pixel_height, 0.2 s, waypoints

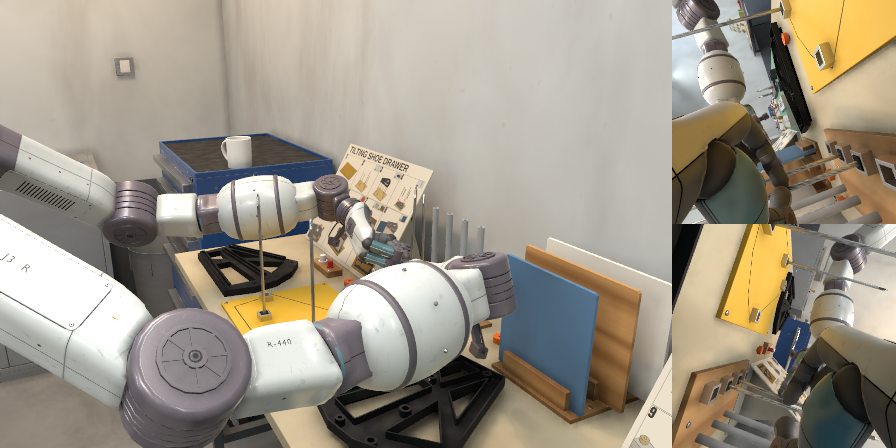R 185 426 1003, 40 33 86, -91 -1 42, 5, tips 24 40 133, 27 76 136, 8 54 93. L 150 434 1134, 91 33 -25, 26 0 97, 0, tips 24 -47 134, 27 -66 136, 9 -54 92. Base. Camera 547, 0 30 96, 100 1 0

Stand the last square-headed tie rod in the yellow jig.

R439281120500500500499t500500500i500500500m500500500 L410259114500500499500t501497498i501504497m500500497 B500500500
